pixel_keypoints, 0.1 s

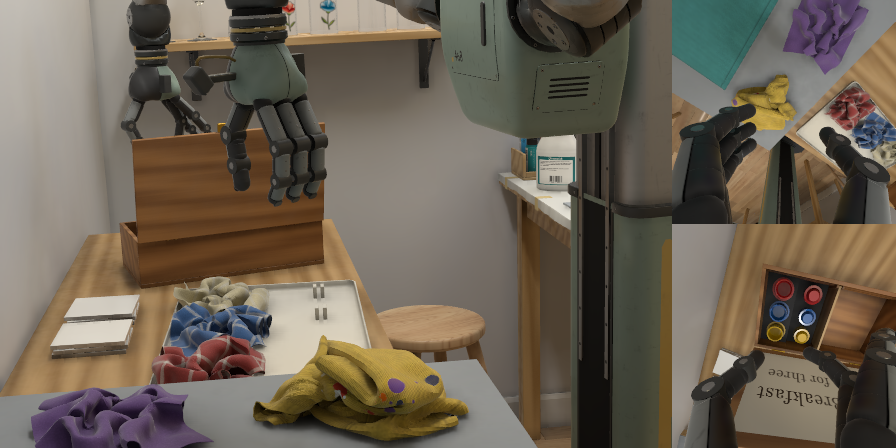R -327 -143 1956, 3 98 22, 81 -15 57, 44, tips 0 -32 145, 23 98 133, 0 30 147, -23 102 129. L -71 -46 1140, 6 97 22, -65 -13 75, 74, tips 0 51 145, 23 -40 147, 0 -40 147, -23 -40 147. Base. Camera 511, -5 -98 -22

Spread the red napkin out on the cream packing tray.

R325248490313350491348345489t500500500i500504497m500500500r500500500 L424274506405435499460446513t500490500i500501500m500501500r500501500 B500500500
